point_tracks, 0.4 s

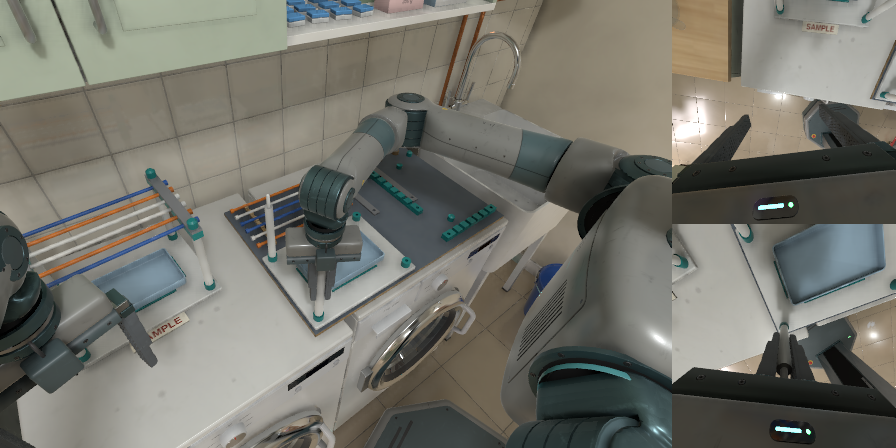R -32 137 737, -7 72 69, 99 -4 14, 17. L -286 210 433, -7 71 70, 57 -55 61, 128. Base. Camera 736, 7 -71 -70
0: (321.8, 251.6, 0.654)
1: (310.0, 291.7, 0.734)
2: (328.4, 290.5, 0.739)
10: (43.9, 353.0, 0.349)
11: (148.8, 352.4, 0.478)
12: (25.2, 458.6, 0.388)
base: (0.000, 0.000, 0.000)

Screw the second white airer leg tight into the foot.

0: (321.8, 251.7, 0.655)
1: (308.7, 297.8, 0.725)
2: (328.3, 284.1, 0.752)
10: (44.0, 353.1, 0.349)
11: (148.8, 352.4, 0.478)
12: (25.1, 458.7, 0.388)
